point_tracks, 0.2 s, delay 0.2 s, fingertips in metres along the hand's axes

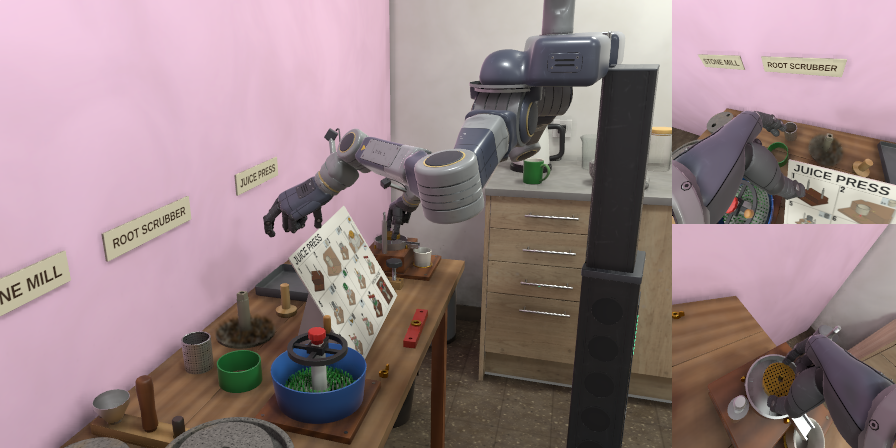R 177 27 1917, -22 94 25, -17 -29 94, 35, tips 15 12 124, 15 79 125, 6 45 62, -10 43 56, -22 41 51. L -88 4 1277, -10 68 72, 96 -11 25, 86, tips 15 4 124, 24 -97 126, 6 -97 126, -10 -40 66, -21 -39 59. Base. Camera 725, -4 -95 -30
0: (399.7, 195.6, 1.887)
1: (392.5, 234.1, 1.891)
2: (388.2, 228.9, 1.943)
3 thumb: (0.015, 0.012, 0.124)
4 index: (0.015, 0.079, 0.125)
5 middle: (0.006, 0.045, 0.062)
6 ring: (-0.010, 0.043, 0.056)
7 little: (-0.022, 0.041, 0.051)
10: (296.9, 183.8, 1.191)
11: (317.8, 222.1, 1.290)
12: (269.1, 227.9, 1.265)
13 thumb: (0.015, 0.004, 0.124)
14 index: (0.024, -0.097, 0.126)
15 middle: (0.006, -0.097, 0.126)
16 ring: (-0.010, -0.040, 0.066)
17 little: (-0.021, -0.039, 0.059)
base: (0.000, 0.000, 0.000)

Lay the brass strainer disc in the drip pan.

0: (399.6, 198.7, 1.891)
1: (391.7, 236.2, 1.902)
2: (388.5, 232.4, 1.939)
3 thumb: (0.016, 0.028, 0.122)
4 index: (0.016, 0.063, 0.123)
7 little: (-0.021, 0.041, 0.051)
10: (296.8, 183.8, 1.191)
11: (317.7, 222.1, 1.290)
12: (269.2, 227.9, 1.265)
15 middle: (0.006, -0.097, 0.125)
16 ring: (-0.010, -0.041, 0.066)
17 little: (-0.021, -0.039, 0.060)
